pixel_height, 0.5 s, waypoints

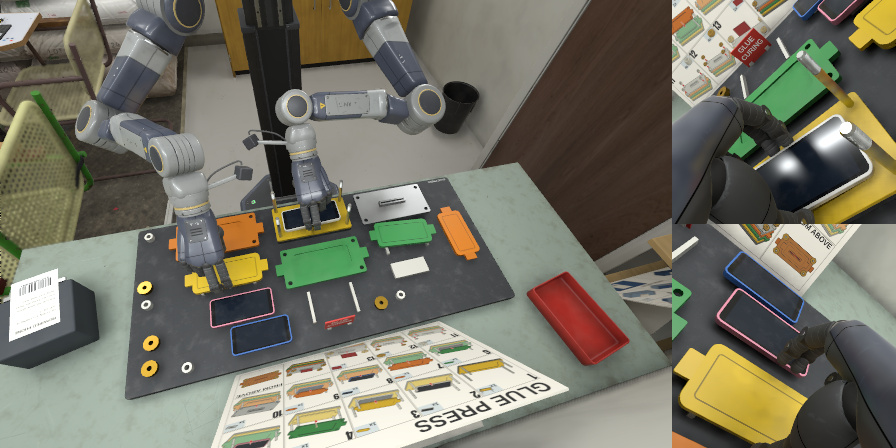R -204 596 269, 1 100 -2, 25 -2 -97, 73, tips 15 3 124, 24 90 125, 6 91 125, -10 40 66, -21 40 59. L -31 608 413, 11 99 -6, -24 8 97, 55, tips 15 -11 124, 24 -82 125, 6 -82 125, -10 -43 56, -22 -42 51. Base. Camera 654, 4 84 54, 100 -5 0

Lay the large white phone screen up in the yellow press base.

R222265058t500500500i500500500m500500500r500501500l500500500 L309214044505500502485t501491499i499505500m500505500r500500500l501500501
